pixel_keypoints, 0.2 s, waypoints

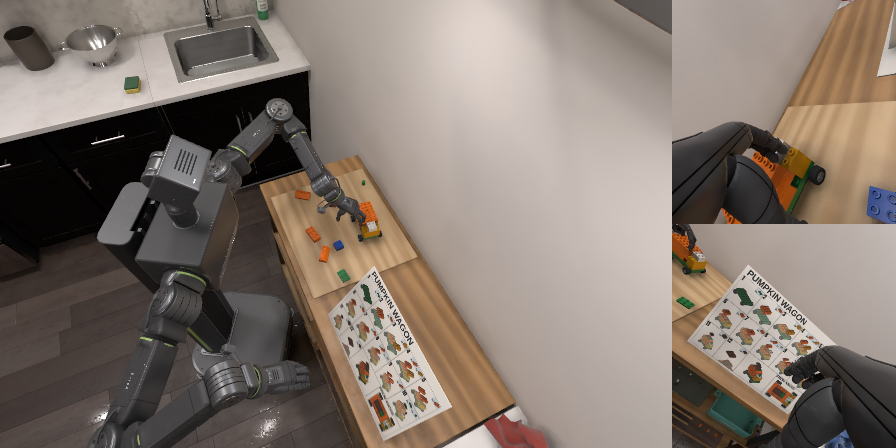R -124 363 856, -2 55 84, 94 -26 20, 81, tips 13 -10 103, 18 89 104, 3 90 105, -11 90 102, -24 88 86. L 52 -11 1357, 1 56 83, -98 -16 12, 75, tips 12 5 104, 20 -84 105, 5 -83 105, -8 -34 54, -18 -33 49. Base. Camera 2068, 2 -55 -83

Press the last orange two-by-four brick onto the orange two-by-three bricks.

R441710500426738500467716500t500500500 L488475525480494529497511517t500499500i500500500m500499500r500500502l500500501 B500501500
